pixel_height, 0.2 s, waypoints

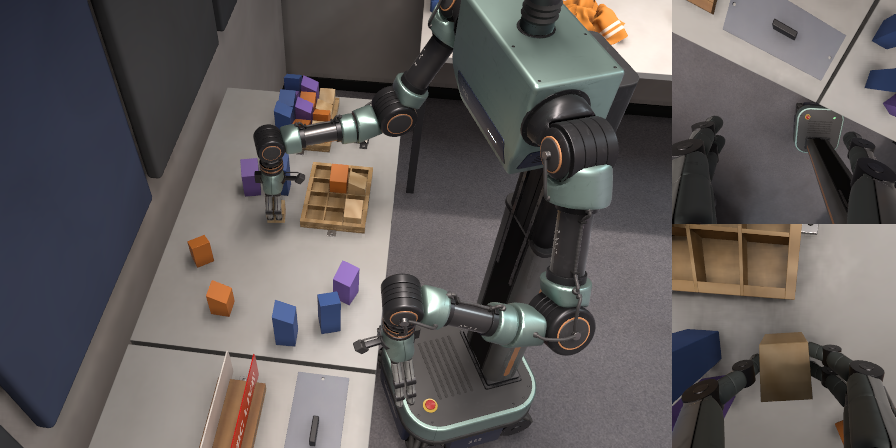R -165 1299 1144, 0 100 0, -1 0 -100, 42, tips 0 -29 145, 12 30 147, -12 30 147. L 110 1144 591, 0 100 0, -26 0 97, 126, tips 0 75 145, 12 -74 147, -12 -74 147. Base. Camera 1365, 0 77 64, 100 0 0

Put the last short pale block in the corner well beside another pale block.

R283191108500524500485t500525491i500478494m500478494 L393364222500500500500 B500500500
